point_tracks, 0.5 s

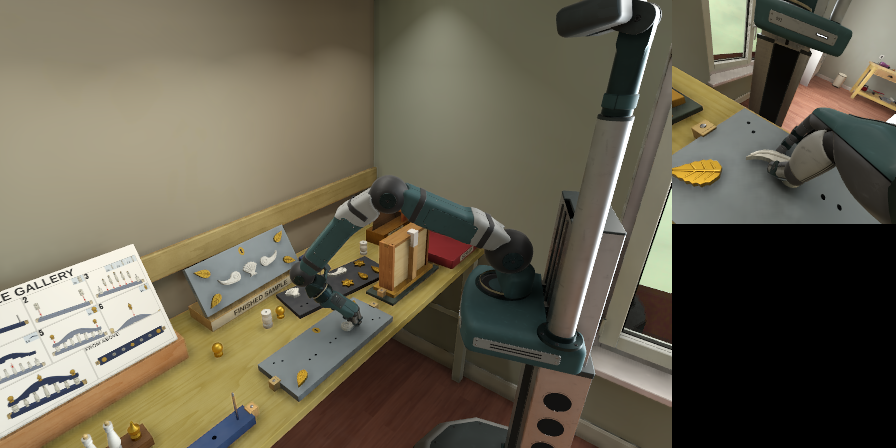R 54 308 1227, 27 70 66, 80 23 -56, 6, tips 16 32 124, 16 61 126, 6 45 63. Base. Camera 833, -4 -91 -42
0: (342.6, 298.8, 1.148)
1: (348.8, 319.0, 1.235)
2: (355.7, 322.1, 1.220)
3: (0.016, 0.032, 0.124)
4: (0.016, 0.061, 0.126)
5: (0.006, 0.045, 0.063)
base: (0.000, 0.000, 0.000)

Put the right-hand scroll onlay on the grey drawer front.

0: (338.8, 292.8, 1.148)
1: (343.3, 312.6, 1.239)
2: (354.3, 317.6, 1.215)
3: (0.016, 0.018, 0.124)
4: (0.016, 0.077, 0.125)
5: (0.006, 0.044, 0.068)
